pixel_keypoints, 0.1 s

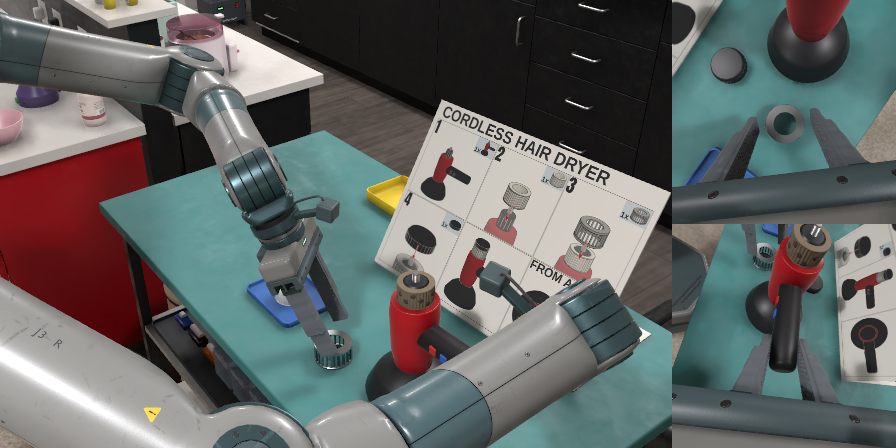R 174 181 924, -21 35 92, 79 -49 36, 34. L -5 154 1113, 39 82 42, -20 52 -83, 71. Base. Camera 770, -3 -85 -53

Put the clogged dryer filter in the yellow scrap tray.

R684693500629737502655706498 L462497463490631463504573465 B500500500
